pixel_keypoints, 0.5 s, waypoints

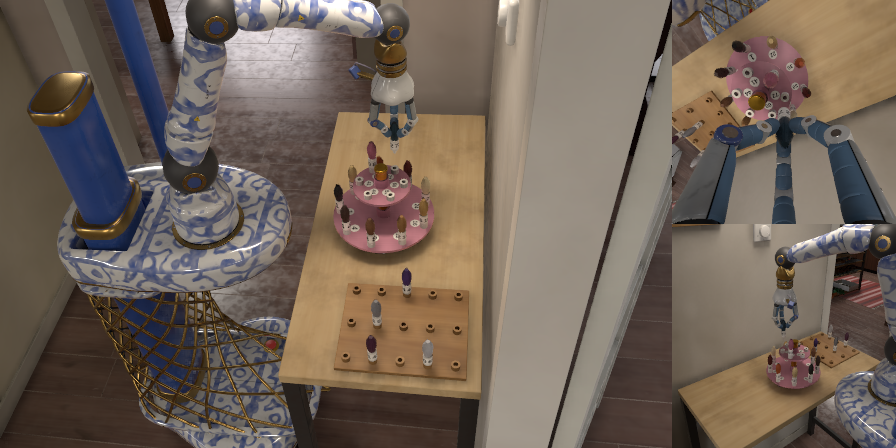R 123 -201 1534, 9 68 73, 90 -37 23, 13, tips 0 -14 146, 13 7 146, -13 7 146. Base. Camera 2070, -9 -68 -73

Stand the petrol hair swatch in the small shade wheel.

R555307520553377520561372518t500508496i490495494m511494494 B500500500
